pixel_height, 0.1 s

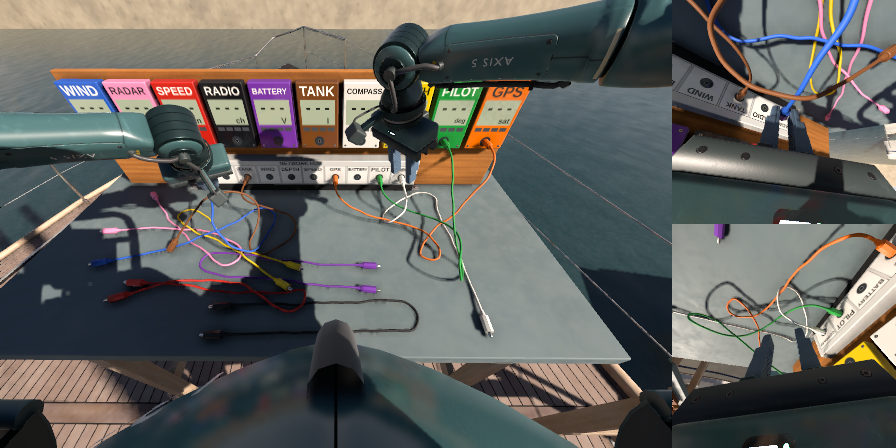R 136 280 419, 23 96 17, -57 0 82, 31. L -284 328 446, -27 80 53, -90 0 -44, 13. Base. Head 0 46. Camera 440, 0 72 70, 100 0 0

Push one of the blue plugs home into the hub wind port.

R399182162497539505500 L238183095509528502487 B500500500
